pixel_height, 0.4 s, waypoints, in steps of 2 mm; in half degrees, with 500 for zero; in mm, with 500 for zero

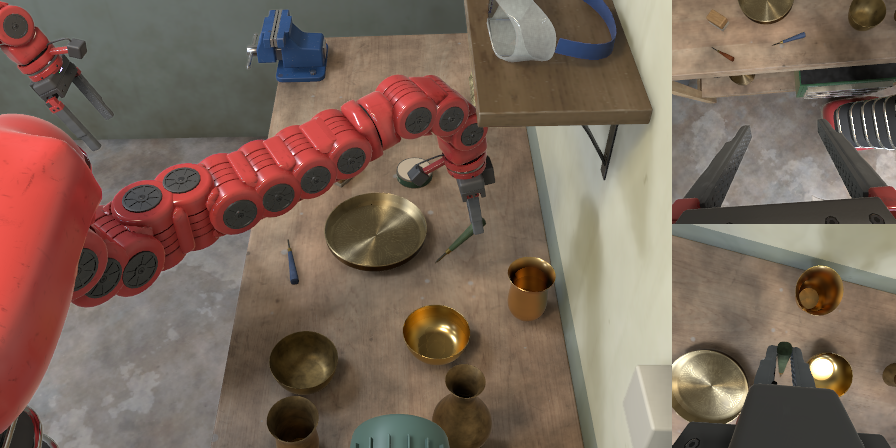R 175 982 953, 17 98 3, 9 1 -100, 16. L -490 848 1108, 39 92 -3, -5 -1 -100, 80. Camera 2062, -5 71 70, 100 7 0

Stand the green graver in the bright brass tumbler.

R548215562506492451484 L099127607500500500500
